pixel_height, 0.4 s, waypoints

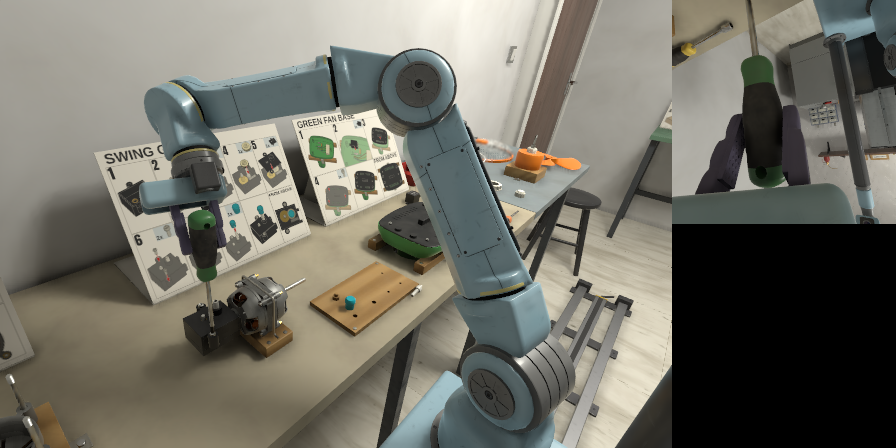R -144 272 445, 35 73 -58, 86 1 52, 32. Base. Camera 509, 3 47 88, 100 -7 0

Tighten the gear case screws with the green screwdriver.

R215242235500534499468 B500500500
